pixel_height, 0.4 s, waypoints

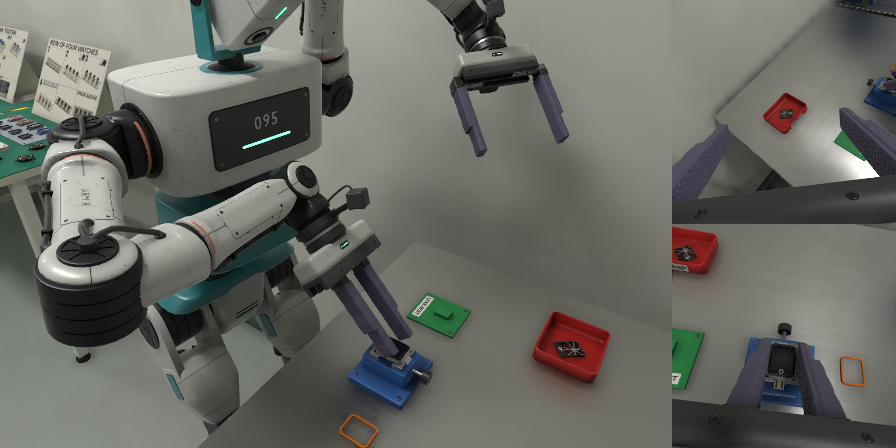R 87 485 484, 57 71 -42, -59 0 -81, 31. L 302 277 720, 21 63 -75, -98 10 -18, 128. Base. Camera 556, 0 52 85, 100 -1 0

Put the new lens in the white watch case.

R393343061500500500469 L520139279 B500500500
